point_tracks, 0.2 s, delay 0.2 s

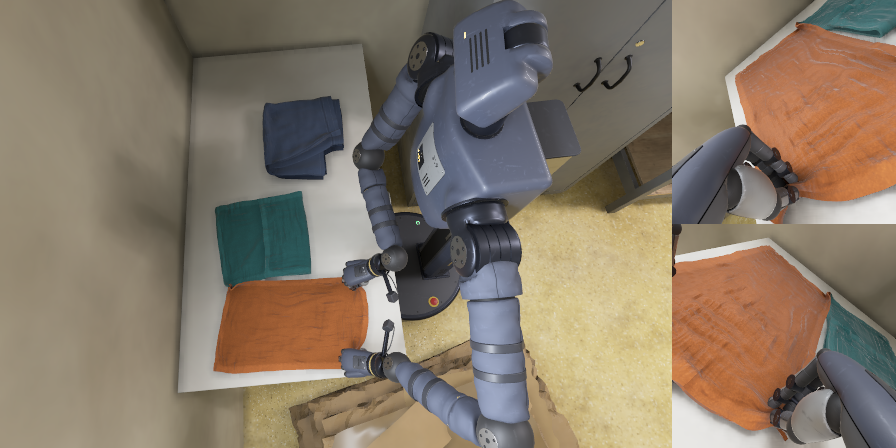R 60 197 1210, 1 40 92, -99 10 -4, 0, tips 15 38 125, 24 49 125, 3 50 125, -13 46 122, -28 49 109. L 50 394 1141, 0 26 96, 100 3 -1, 0, tips 15 -37 125, 21 -53 126, 4 -52 125, -12 -47 122, -28 -49 110. Base. Camera 2025, -2 -33 -94
0: (355.5, 274.0, 1.100)
1: (356.9, 284.1, 1.210)
2: (350.7, 284.8, 1.209)
3: (0.015, 0.038, 0.125)
4: (0.024, 0.049, 0.125)
5: (0.003, 0.050, 0.125)
6: (-0.013, 0.046, 0.122)
7: (-0.028, 0.049, 0.109)
10: (353.6, 356.2, 1.025)
11: (355.0, 353.3, 1.141)
12: (348.3, 353.1, 1.141)
13: (0.015, -0.037, 0.125)
14: (0.021, -0.053, 0.126)
15: (0.004, -0.052, 0.125)
16: (-0.012, -0.047, 0.122)
17: (-0.028, -0.049, 0.110)
base: (0.000, 0.000, 0.000)

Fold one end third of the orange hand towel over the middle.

0: (355.3, 274.0, 1.101)
1: (356.8, 284.0, 1.211)
2: (350.6, 284.6, 1.210)
3: (0.022, 0.082, 0.098)
4: (0.018, 0.025, 0.112)
5: (0.005, 0.038, 0.118)
6: (-0.013, 0.047, 0.122)
10: (353.6, 356.5, 1.026)
11: (355.0, 353.5, 1.142)
12: (348.4, 353.3, 1.142)
13: (0.022, -0.083, 0.098)
14: (0.018, -0.027, 0.113)
15: (0.005, -0.040, 0.118)
17: (-0.028, -0.050, 0.110)
